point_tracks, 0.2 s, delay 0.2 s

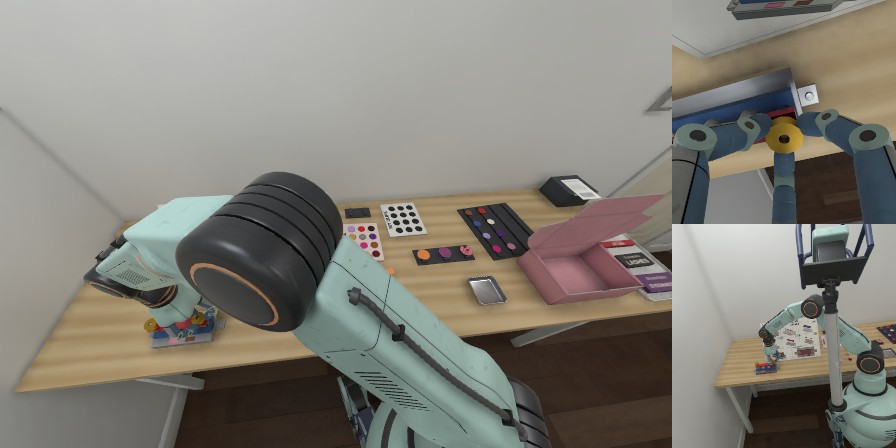R -348 237 563, -1 64 77, 77 49 -41, 24, tips 0 -19 146, 18 10 146, -17 10 146. Base. Camera 659, 0 -64 -77
0: (170.0, 299.0, 0.471)
1: (192.1, 311.6, 0.572)
2: (201.1, 323.2, 0.554)
3: (0.000, -0.019, 0.146)
4: (0.018, 0.010, 0.146)
5: (-0.017, 0.010, 0.146)
base: (0.000, 0.000, 0.000)

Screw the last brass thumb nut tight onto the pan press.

0: (170.2, 299.1, 0.472)
1: (199.1, 311.5, 0.573)
2: (194.2, 323.5, 0.554)
3: (0.000, -0.009, 0.141)
4: (0.006, 0.003, 0.140)
5: (-0.006, 0.002, 0.140)
